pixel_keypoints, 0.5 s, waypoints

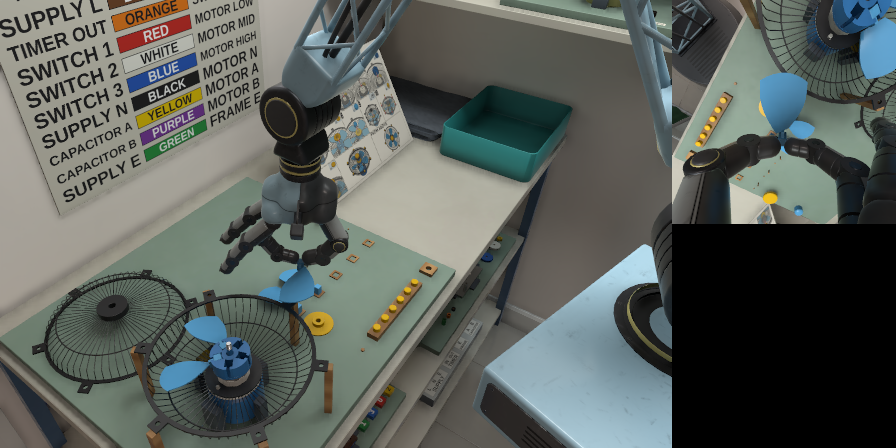R -60 60 869, -5 78 63, -100 -7 0, 3, tips 0 -16 158, 30 114 165, 0 11 160, -30 125 156. Base. Camera 763, 2 -78 -63

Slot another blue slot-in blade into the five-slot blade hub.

R441479433448567443439576429t500505497i500500500m500493496r500500500 B500500500
